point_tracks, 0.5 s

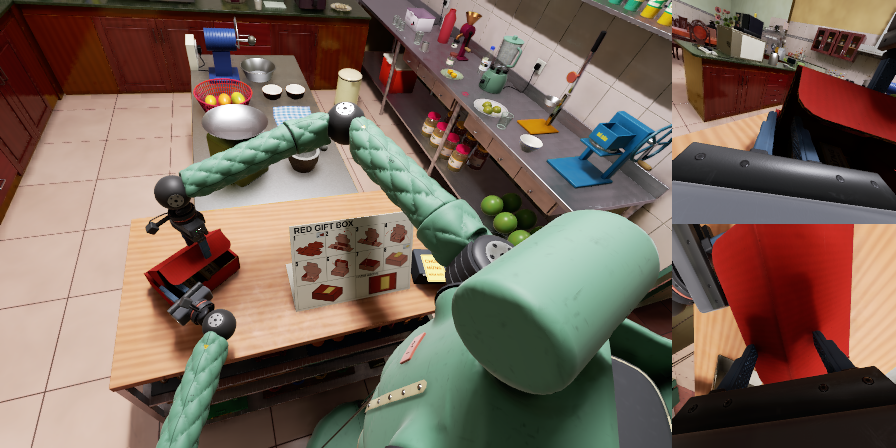R -416 72 975, 2 74 68, -80 -40 45, 78. L -489 181 945, -83 -46 32, 56 -62 55, 22. Base. Camera 1006, 13 -65 -75
0: (183.9, 217.0, 0.894)
1: (207.1, 253.9, 0.953)
2: (187.6, 239.9, 0.997)
10: (196.2, 307.1, 0.906)
11: (173.8, 279.8, 0.957)
12: (161.8, 290.2, 0.934)
base: (0.000, 0.000, 0.000)

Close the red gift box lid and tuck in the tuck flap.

0: (184.0, 217.0, 0.895)
1: (207.0, 253.8, 0.954)
2: (187.5, 239.7, 0.998)
10: (197.3, 314.8, 0.891)
11: (176.9, 285.7, 0.946)
12: (164.1, 295.6, 0.922)
